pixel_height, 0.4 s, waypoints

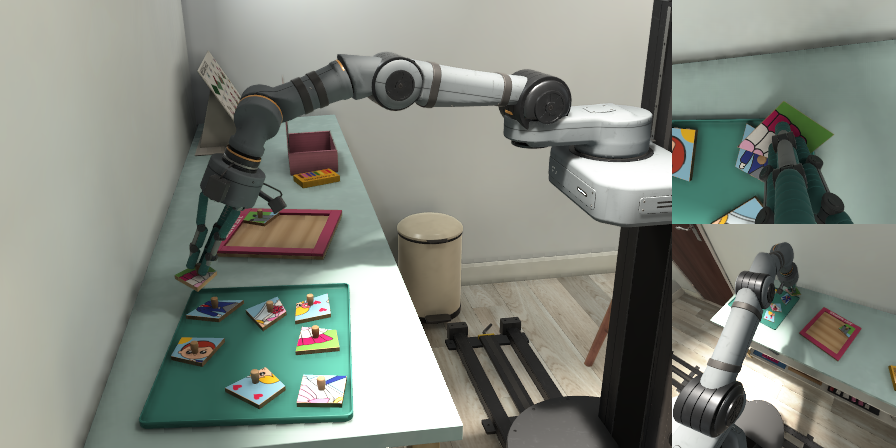R -270 530 1125, -44 90 -8, -62 -24 75, 13. Base. Camera 614, -2 38 92, 100 5 0

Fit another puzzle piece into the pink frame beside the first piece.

R225230083499477500487 B500500500
